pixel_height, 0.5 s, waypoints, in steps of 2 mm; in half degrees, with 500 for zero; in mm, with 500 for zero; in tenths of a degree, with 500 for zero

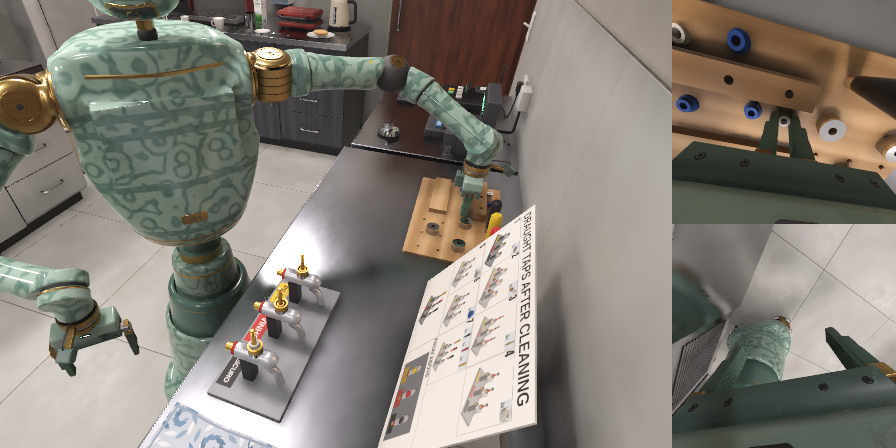R -470 738 475, 0 100 0, -90 0 -43, 110. L 381 638 901, 0 100 0, -30 0 -95, 15. Base. Camera 1561, 1 61 79, 100 -2 0

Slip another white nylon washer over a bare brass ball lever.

R103357411 L465203471500501500497 B500500499
